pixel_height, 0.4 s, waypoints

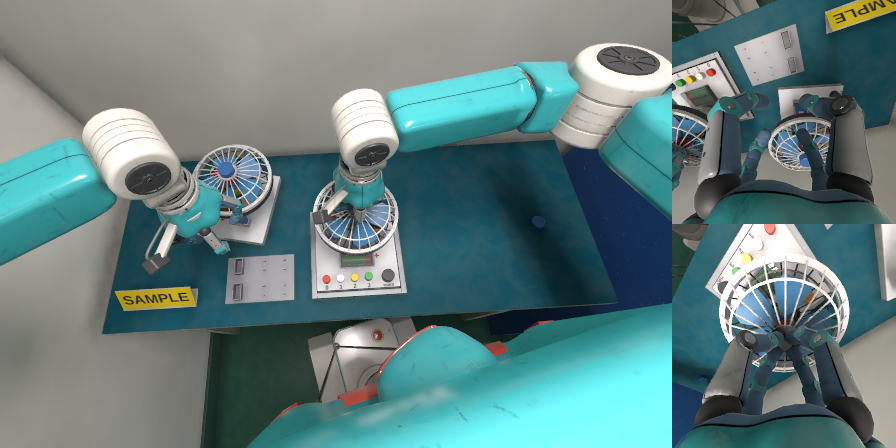R 28 509 244, 1 100 3, -8 -3 100, 8, tips 0 -10 122, 12 0 122, 0 12 122, -10 0 122. L -209 472 184, 0 100 1, -85 1 -53, 49, tips 0 31 123, 31 0 123, 0 -31 123, -31 0 123. Base. Camera 694, -2 93 38, 100 2 0

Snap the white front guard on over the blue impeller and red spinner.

R357207171500500500492t501527478i462502461m502461461r536502466 L214228222500500500501t500500500i500500500m500500500r500500500 B500500500
